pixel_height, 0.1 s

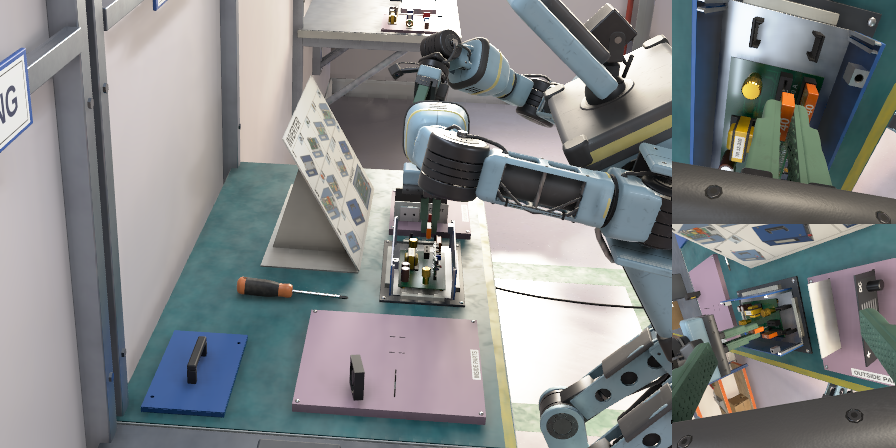R 187 699 2046, -29 65 -70, 5 74 67, 110. L 204 811 1783, 0 100 0, 100 0 -9, 8. Base. Camera 877, 1 41 91, 100 -3 0

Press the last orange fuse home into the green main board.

R413126178 L427230054500499500492 B500500500
